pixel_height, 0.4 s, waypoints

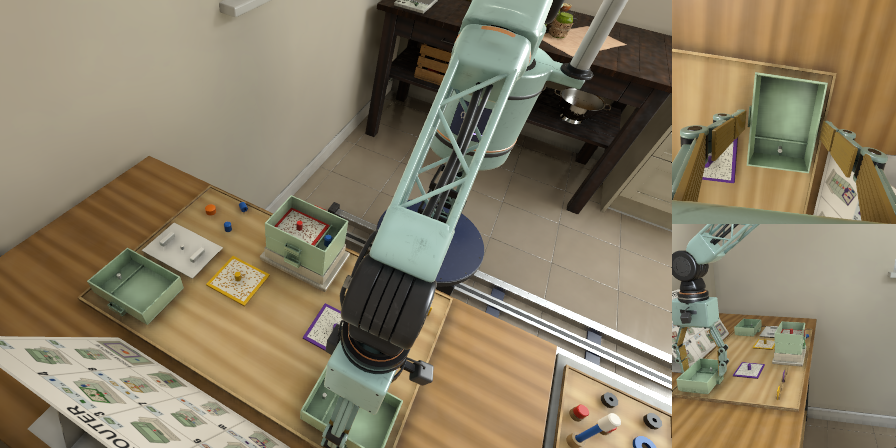R 94 723 244, 0 100 0, -47 0 -88, 124. Base. Camera 784, 6 73 68, 100 -9 0

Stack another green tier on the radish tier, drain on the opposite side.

R352404056500500500500
